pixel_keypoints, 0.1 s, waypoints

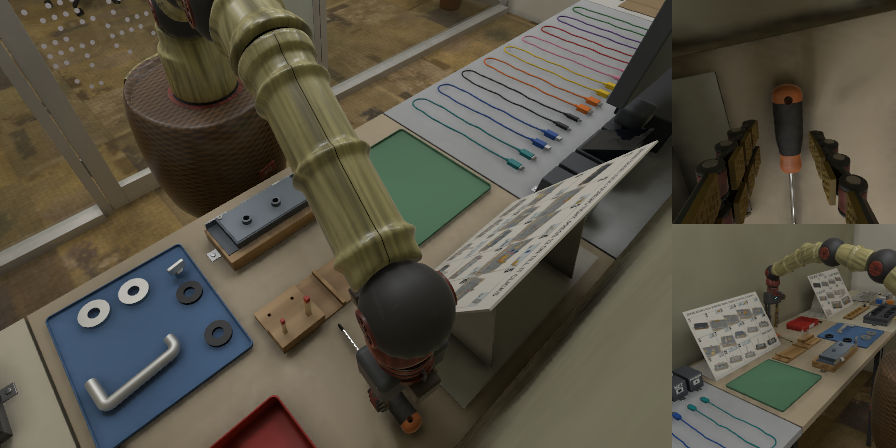R 88 233 569, 10 58 81, -83 49 -25, 46. Base. Camera 1479, -1 -63 -77

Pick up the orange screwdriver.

R562706510578725507541765508 B501500500
